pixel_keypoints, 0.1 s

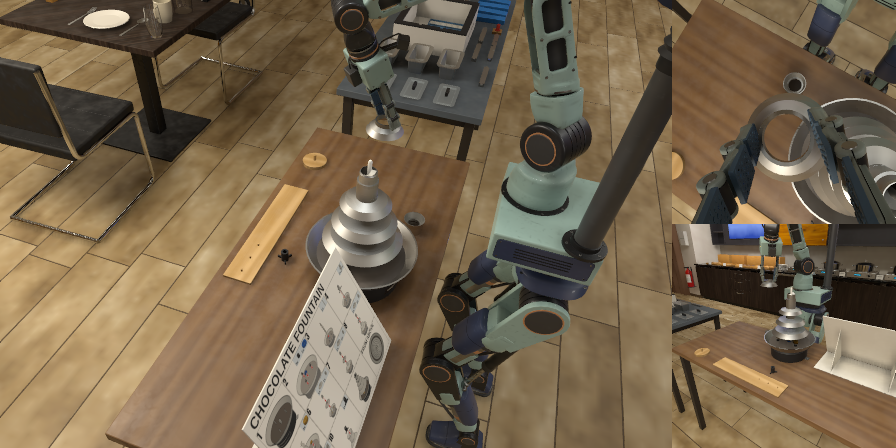R 117 -253 1224, 33 54 77, 43 64 -63, 48. Base. Camera 1777, 4 -72 -69

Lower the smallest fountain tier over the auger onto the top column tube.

R529279457538330458552351461 B500500500
